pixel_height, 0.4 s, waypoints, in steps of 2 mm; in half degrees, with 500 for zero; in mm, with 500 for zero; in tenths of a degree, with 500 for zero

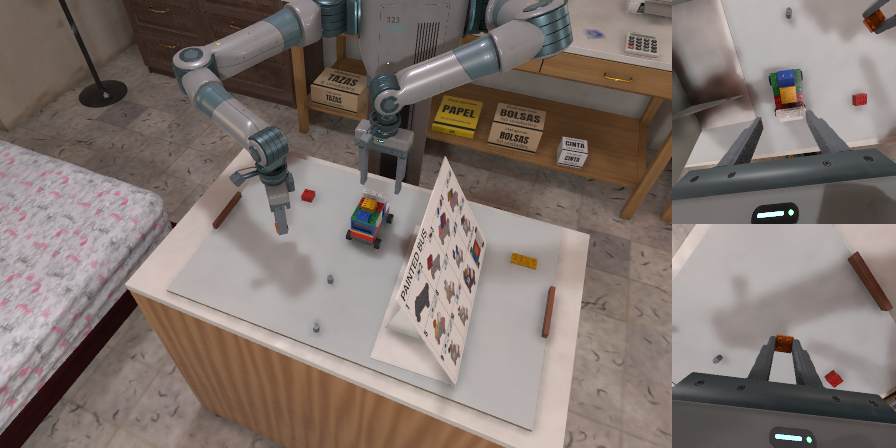R -163 927 819, 0 100 0, -26 0 96, 31. L 96 843 878, 0 100 -1, -91 0 41, 80. Base. Camera 1876, -2 75 66, 100 2 0

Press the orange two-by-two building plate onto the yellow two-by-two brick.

R317208495500456500490 L405156517501500500500 B500500500
